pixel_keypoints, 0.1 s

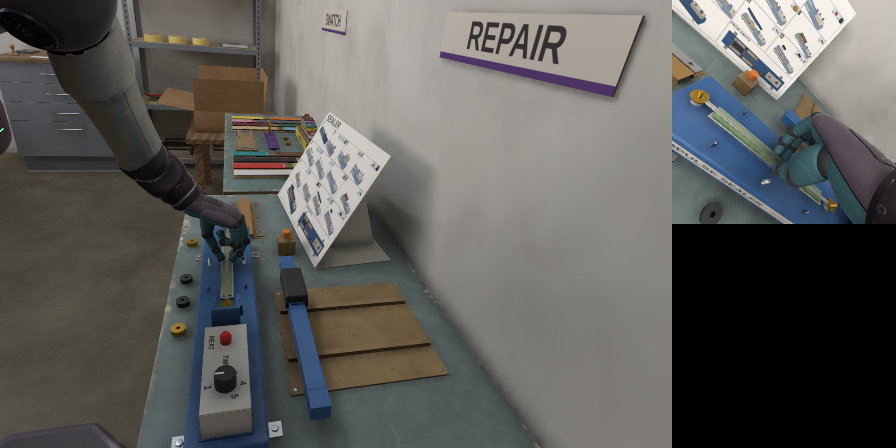R -216 59 794, 1 92 40, 95 -13 29, 7, tips 15 35 125, 23 58 125, 6 56 126, -10 41 63, -21 39 57. Base. Camera 511, 8 -89 -45

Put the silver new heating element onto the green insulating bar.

R384458500382544499400541501t500497500i500503500m500506500r500500500l500500500 B500500500
